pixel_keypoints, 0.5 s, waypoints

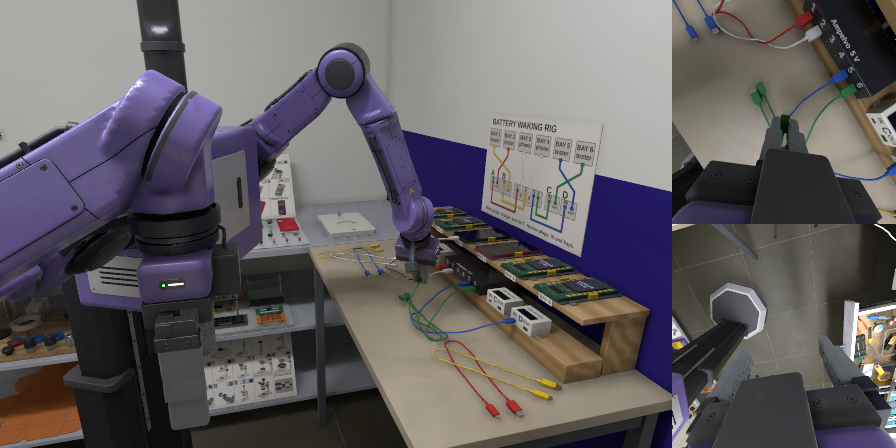R -126 132 390, 1 95 30, 21 29 -93, 94. L 214 130 1090, 22 73 65, 88 14 -45, 12. Base. Camera 556, -1 -95 -30

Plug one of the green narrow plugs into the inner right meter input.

R344531500 L603533483621592457616588461 B500500500
